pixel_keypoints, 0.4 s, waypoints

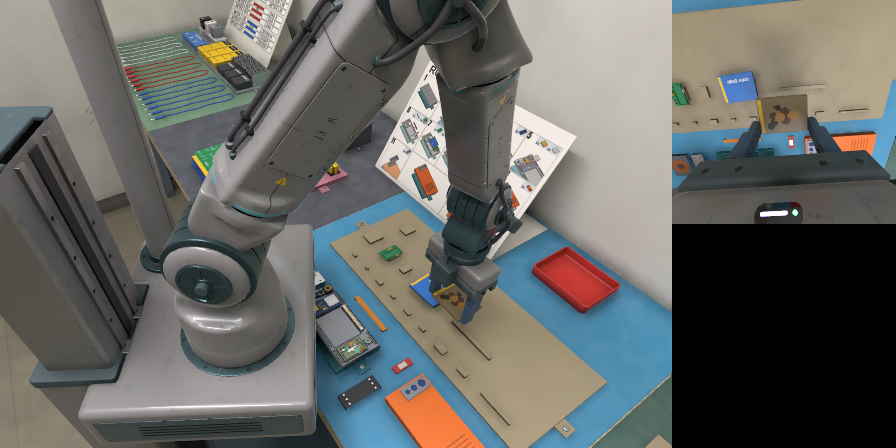R 196 131 769, 0 74 67, 54 57 -62, 67. Base. Camera 1523, 0 -74 -68

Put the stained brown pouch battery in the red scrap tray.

R711506543673559533707601543 B500500500
